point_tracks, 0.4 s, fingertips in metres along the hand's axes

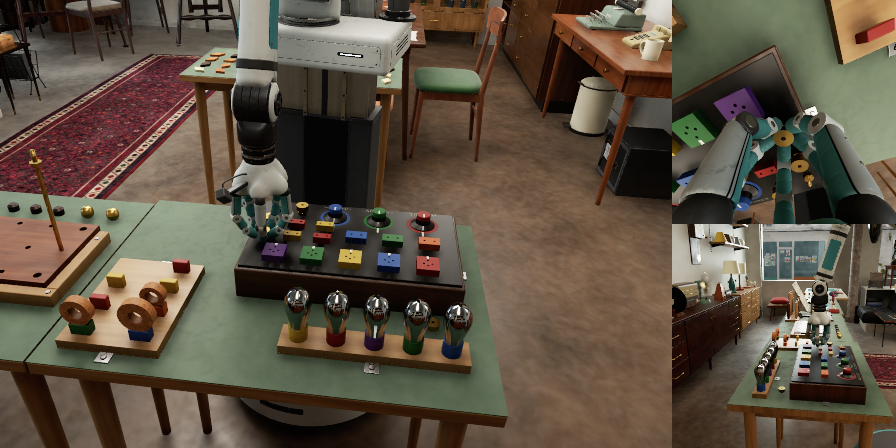R -139 11 1004, -3 85 53, -8 -53 84, 19, tips 0 -17 146, 16 -5 146, 10 13 147, -10 14 146, -17 -6 146. Base. Camera 633, 3 -85 -53
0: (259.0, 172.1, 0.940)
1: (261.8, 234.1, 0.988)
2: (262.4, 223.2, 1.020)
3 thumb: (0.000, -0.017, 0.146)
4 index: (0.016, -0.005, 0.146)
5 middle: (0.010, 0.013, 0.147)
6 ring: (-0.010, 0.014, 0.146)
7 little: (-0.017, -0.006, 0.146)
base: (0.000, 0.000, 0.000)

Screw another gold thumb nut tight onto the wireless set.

0: (259.5, 171.9, 0.941)
1: (262.8, 234.3, 0.987)
2: (261.9, 222.8, 1.021)
3 thumb: (0.000, -0.018, 0.146)
4 index: (0.017, -0.005, 0.146)
5 middle: (0.011, 0.015, 0.146)
6 ring: (-0.010, 0.015, 0.147)
7 little: (-0.019, -0.007, 0.147)
